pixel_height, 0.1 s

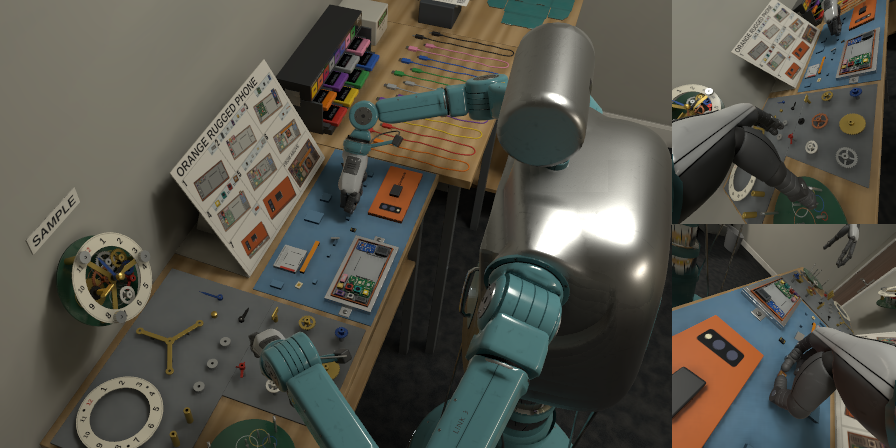R 29 1249 1212, 0 100 0, -37 0 -93, 2, tips 18 34 107, 19 57 108, 7 44 67. L -111 1103 668, 0 100 0, 50 0 -87, 96, tips 15 12 123, 21 -106 124, 4 -106 125. Base. Camera 1253, -1 73 68, 100 1 0

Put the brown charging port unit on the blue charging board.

R352205006500500500498t500503499i501496498m500500497 L277373150 B500500500
